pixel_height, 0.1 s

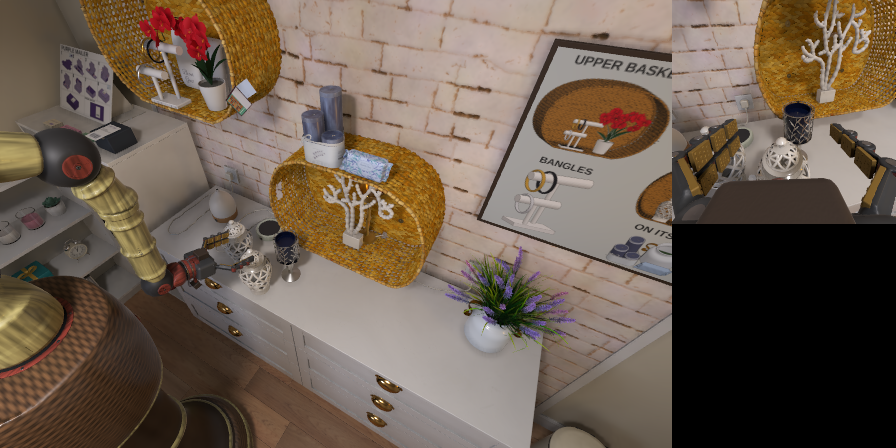R -326 828 724, 63 28 72, 75 0 -66, 132. Base. Camera 1113, 0 70 71, 100 0 0

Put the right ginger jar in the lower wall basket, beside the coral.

R233256241501500500500 B500500500
